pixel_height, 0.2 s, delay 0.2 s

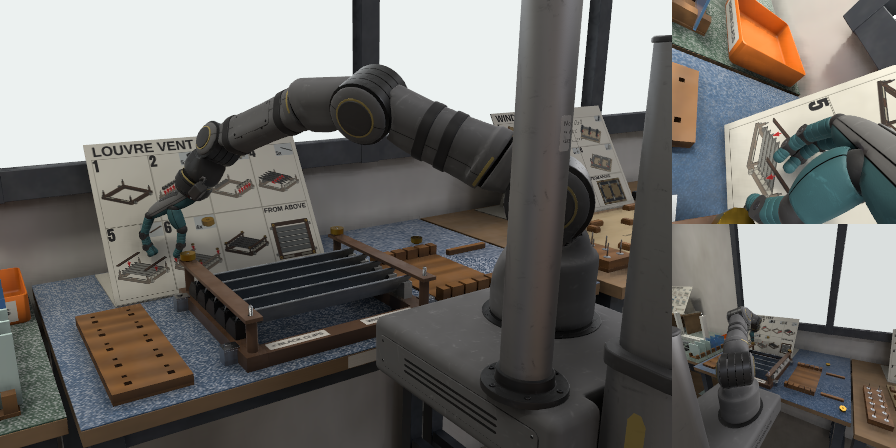R -301 332 1058, 0 100 0, -98 0 22, 37, tips 20 18 104, 20 67 105, 6 68 105. Base. Camera 421, 0 26 96, 100 1 0

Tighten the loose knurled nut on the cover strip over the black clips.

R180252089500500500507t490492500i500500500m500500500 B500500500
